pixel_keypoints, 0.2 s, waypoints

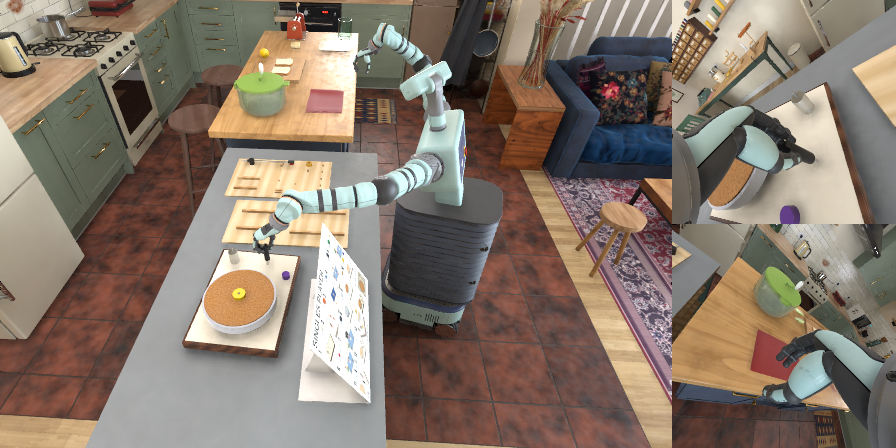R 121 -722 1919, -1 73 68, -87 -34 35, 37, tips 13 14 105, 20 64 106, 5 64 106. L -233 80 1346, -2 70 71, 93 -25 27, 12, tips 13 -26 105, 20 -50 106, 5 -50 105. Base. Camera 1089, 1 -74 -68

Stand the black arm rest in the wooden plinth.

R526231500531272499518268501t500500500m500500500 L425497502432535501426537503t500493498i500504498m500502500 B500500500
